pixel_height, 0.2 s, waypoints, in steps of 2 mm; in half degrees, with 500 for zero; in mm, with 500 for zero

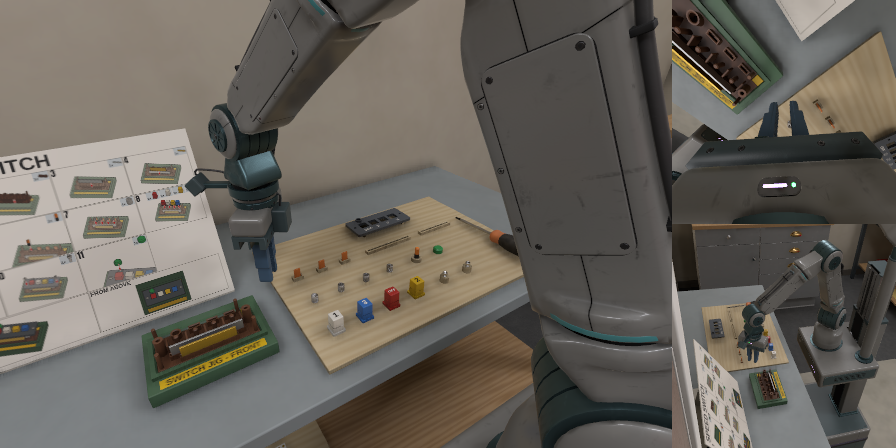R -123 341 461, 0 100 0, 9 0 100, 16. Camera 1270, -2 49 87, 100 4 0

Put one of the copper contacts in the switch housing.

R276261464500481500500
